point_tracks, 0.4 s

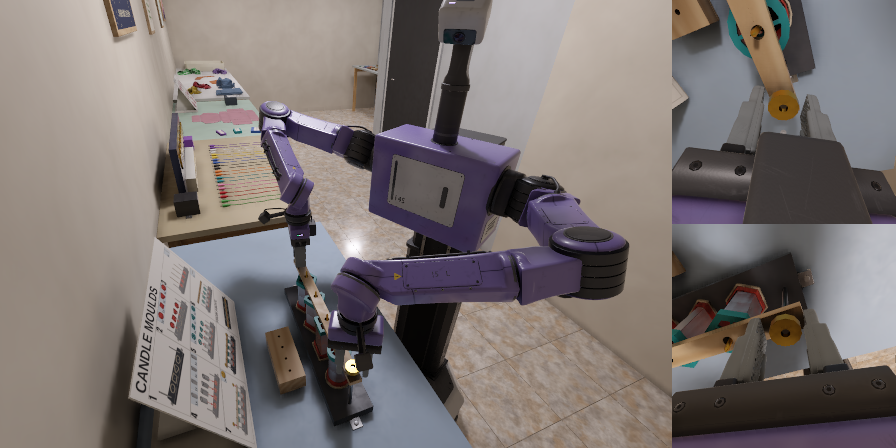R -103 95 937, -3 85 52, -21 -51 83, 39. L 33 276 645, -3 85 52, 99 9 -9, 39. Base. Camera 718, 3 -85 -52
0: (297.1, 220.2, 0.874)
1: (299.8, 263.0, 0.912)
2: (297.3, 250.5, 0.961)
10: (355.6, 321.7, 0.583)
11: (367.1, 366.7, 0.643)
12: (336.8, 362.9, 0.648)
base: (0.000, 0.000, 0.000)

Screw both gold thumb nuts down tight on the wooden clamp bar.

0: (297.1, 220.1, 0.875)
1: (308.2, 258.8, 0.929)
2: (289.0, 254.4, 0.945)
10: (355.4, 322.0, 0.583)
11: (361.3, 355.5, 0.664)
12: (341.7, 375.0, 0.627)
